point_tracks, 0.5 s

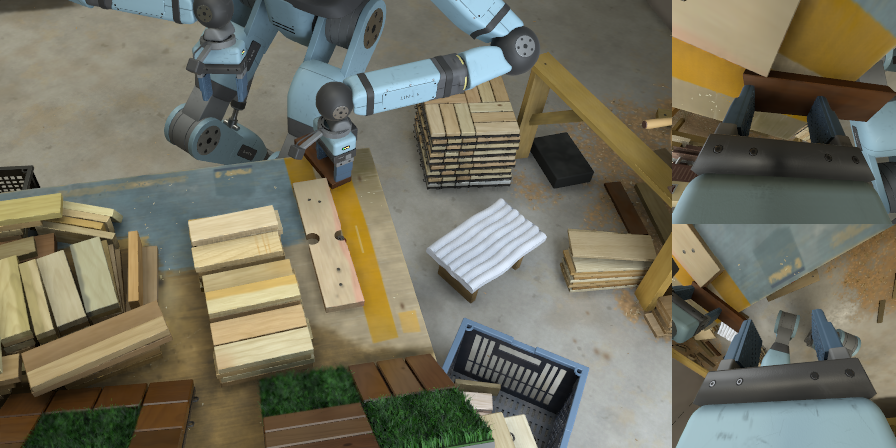R -228 -269 1436, 3 83 56, -99 -5 13, 63. L -5 -132 1520, -2 64 77, -49 -68 55, 66. Camera 1865, 2 -64 -77
0: (216.2, 34.1, 1.369)
1: (243.5, 92.0, 1.431)
2: (204.2, 91.0, 1.442)
10: (333.5, 120.4, 1.428)
11: (323.2, 149.7, 1.544)
12: (342.6, 174.6, 1.496)

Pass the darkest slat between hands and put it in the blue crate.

0: (258.2, 47.5, 1.441)
1: (288.0, 100.7, 1.494)
2: (249.4, 107.7, 1.486)
10: (349.4, 91.0, 1.376)
11: (333.3, 122.5, 1.491)
12: (360.0, 145.8, 1.453)
